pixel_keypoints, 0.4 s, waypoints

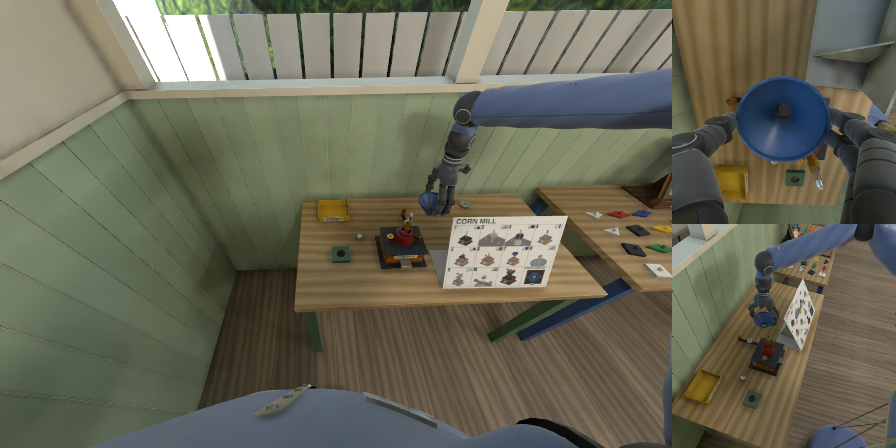R 395 -93 901, 0 68 73, 5 73 -68, 111, tips 0 -70 176, 15 64 178, -15 63 178. Base. Camera 1615, 0 -67 -74

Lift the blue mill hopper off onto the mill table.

R607457636593474614602501636t500512500i500492500m500490500 B500500500
